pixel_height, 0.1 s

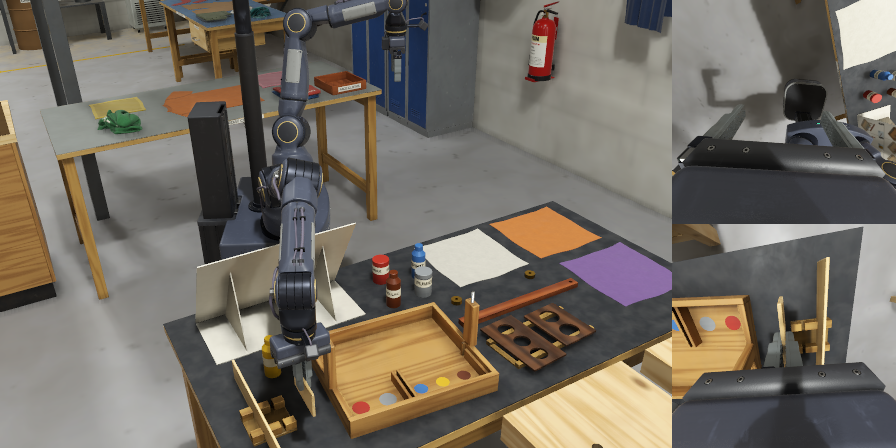R -106 908 1003, 0 100 0, -91 0 -40, 5. L 170 577 2074, 0 100 0, 0 0 -100, 110. Base. Camera 1060, -2 48 88, 100 4 0

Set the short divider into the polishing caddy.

R324376157500502499495 L395071482500500500500 B500500500
